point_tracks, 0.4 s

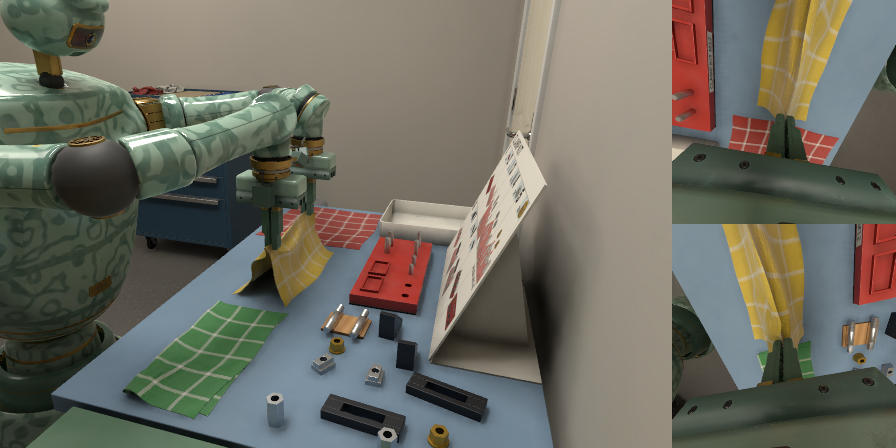R -112 31 819, -3 93 35, 96 12 -25, 2. L -61 -33 988, -2 94 35, -96 -12 26, 2. Base. Camera 430, 2 -93 -36
0: (270.4, 174.5, 0.777)
1: (266.1, 239.6, 0.822)
2: (277.7, 241.2, 0.817)
10: (306.4, 152.0, 0.947)
11: (301.5, 207.1, 0.991)
12: (311.2, 208.2, 0.985)
base: (0.000, 0.000, 0.000)

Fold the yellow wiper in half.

0: (282.2, 159.8, 0.762)
1: (277.8, 227.0, 0.807)
2: (288.5, 228.4, 0.802)
10: (316.2, 139.5, 0.932)
11: (311.1, 196.0, 0.976)
12: (320.4, 197.0, 0.971)
